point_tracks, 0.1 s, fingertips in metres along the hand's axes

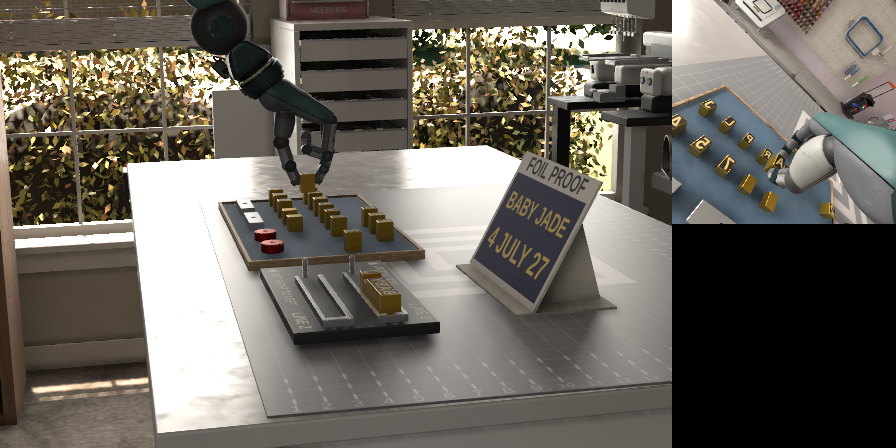R -39 -67 1543, 2 98 22, 98 -6 18, 7, tips 15 31 124, 16 61 125, 7 45 63. Base. Camera 348, -2 -98 -22
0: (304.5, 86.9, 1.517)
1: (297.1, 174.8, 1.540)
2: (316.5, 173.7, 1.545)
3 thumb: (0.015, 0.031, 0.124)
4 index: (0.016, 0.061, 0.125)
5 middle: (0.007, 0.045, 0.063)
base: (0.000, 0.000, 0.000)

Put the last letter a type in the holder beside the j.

0: (304.5, 86.8, 1.516)
1: (299.6, 174.5, 1.541)
2: (313.9, 173.7, 1.544)
3 thumb: (0.016, 0.043, 0.120)
4 index: (0.018, 0.050, 0.121)
base: (-0.058, 0.000, -0.001)
